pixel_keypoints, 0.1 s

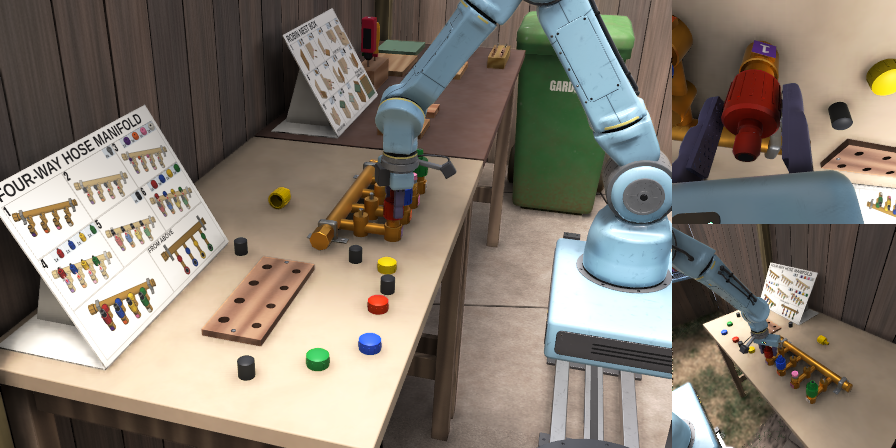R 117 -25 1412, -1 90 44, 21 43 -88, 47. Camera 662, 0 -90 -44

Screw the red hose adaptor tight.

R568389502553469498578486507
